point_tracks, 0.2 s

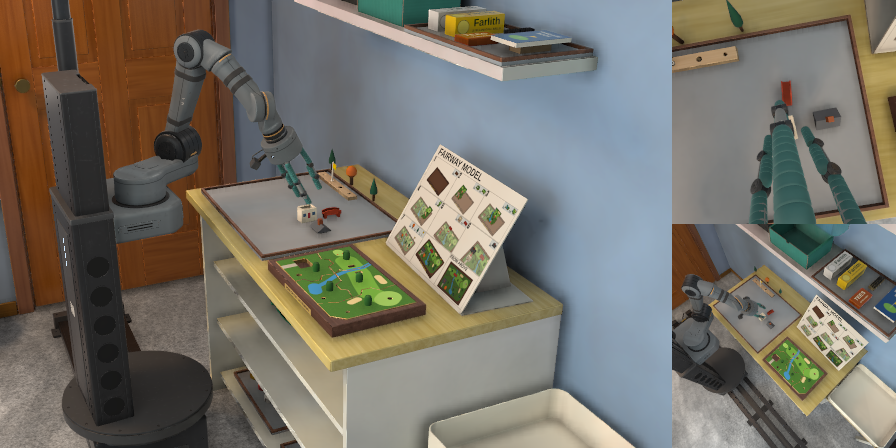R -80 -89 2456, 40 74 55, 80 1 -60, 58. Base. Camera 975, 0 -92 -39
0: (288.2, 158.0, 2.391)
1: (295.7, 191.4, 2.479)
2: (317.4, 191.0, 2.433)
base: (0.000, 0.000, 0.000)

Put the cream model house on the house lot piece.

0: (288.4, 158.1, 2.389)
1: (295.8, 191.4, 2.478)
2: (317.5, 191.1, 2.432)
base: (0.000, -0.002, 0.000)
